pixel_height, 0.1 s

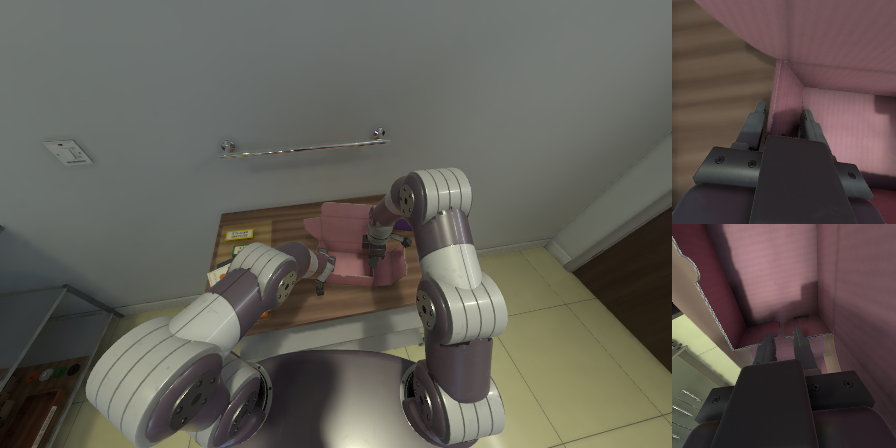R 132 680 448, 0 100 3, 9 -3 100, 27. L -56 722 474, -5 77 63, 98 16 -11, 50. Base. Head 0 48. Camera 753, 0 74 67, 100 0 0

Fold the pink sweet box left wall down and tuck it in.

R372260064497500500501 L320257031495497501499 B500500500
